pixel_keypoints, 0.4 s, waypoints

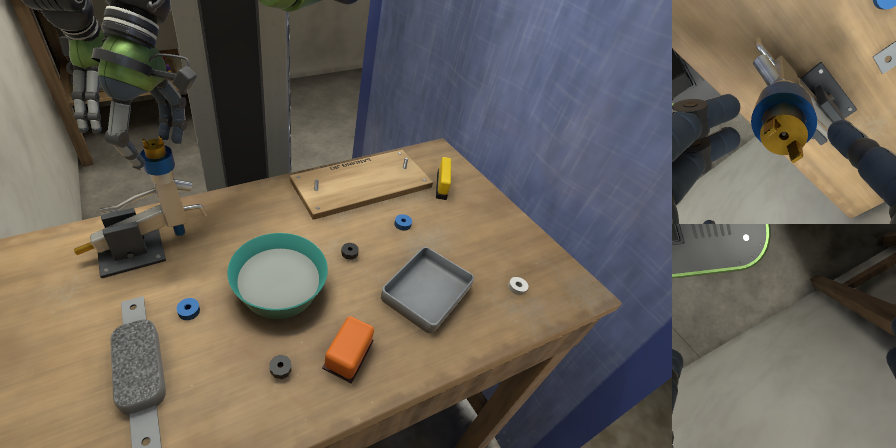R -451 -222 841, -6 83 56, 4 56 -82, 126, tips 0 -75 146, 12 74 147, -12 74 147. L -262 -114 619, -6 71 70, -35 64 -68, 55, tips 0 37 146, 12 -35 147, -12 -35 147. Camera 563, 6 -71 -70

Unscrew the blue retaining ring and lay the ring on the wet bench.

R254233501i500500500m500500500 L300280523300416521340377519t500500499i500499499m500499499
